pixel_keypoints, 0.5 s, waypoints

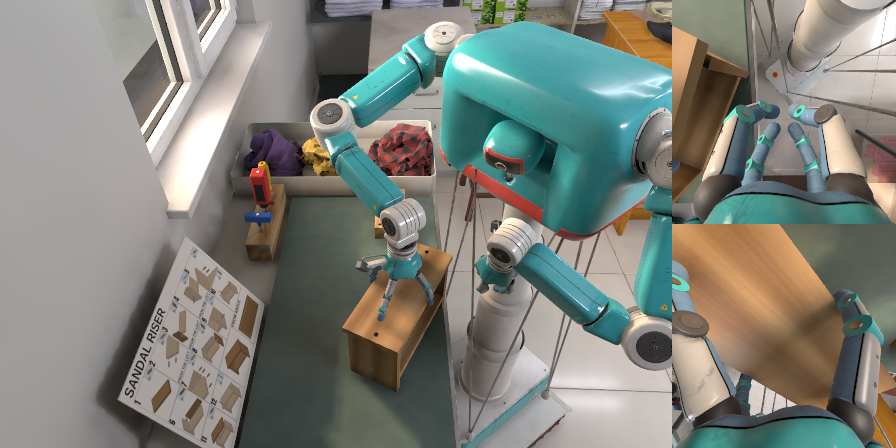R 145 148 1151, 6 74 67, 51 -61 61, 126, tips 0 -98 106, 69 0 123, 0 98 106, -69 0 123. L 347 131 1147, 9 46 89, 74 -63 25, 17, tips 0 16 123, 16 0 123, 0 -15 123, -16 0 123. Base. Camera 1090, -7 -73 -68

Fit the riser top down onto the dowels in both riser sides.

R564547506549636507576569506t500499500i482500504m500500500r517500504 L663554500659575501646594499t500500500i500500500m500500500r500500500 B500500500
